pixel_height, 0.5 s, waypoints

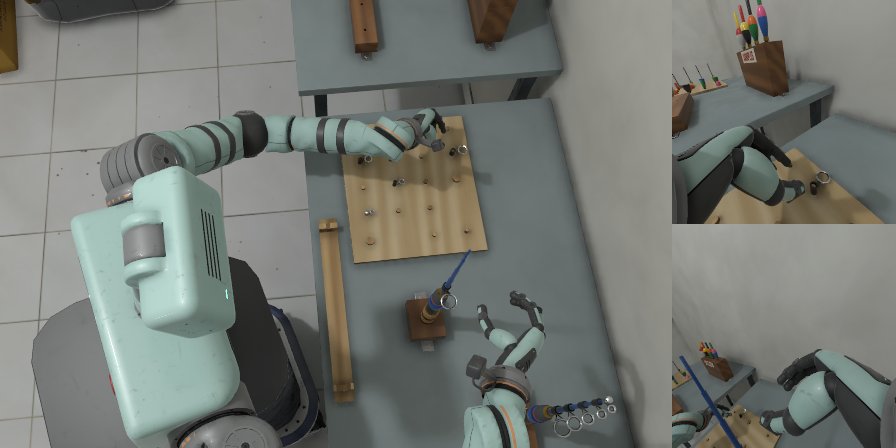R 232 895 202, -28 50 82, 95 1 32, 38, tips 13 14 104, 18 64 105, 4 65 105. L 222 1215 644, 57 82 -9, -15 0 -99, 13, tips 13 -22 105, 13 -57 106, 6 -36 62. Base. Camera 1305, 0 94 34, 100 0 0

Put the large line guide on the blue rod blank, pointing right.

R499305410500500500501t500500500i500500500m500500500 L442142059500494500499t500500500i500500500m500501499 B500500500
